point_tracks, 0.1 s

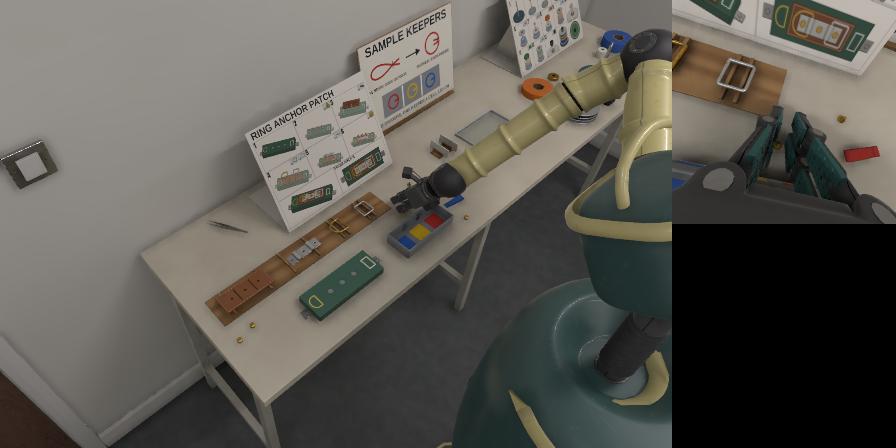R 188 -64 1519, -40 19 90, 74 -51 44, 15. Camera 1943, 0 -66 -75
0: (424.2, 190.2, 1.412)
1: (396.8, 203.6, 1.511)
2: (405.2, 197.6, 1.527)

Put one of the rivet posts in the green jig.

0: (424.8, 185.9, 1.399)
1: (397.0, 199.7, 1.499)
2: (405.5, 193.7, 1.514)
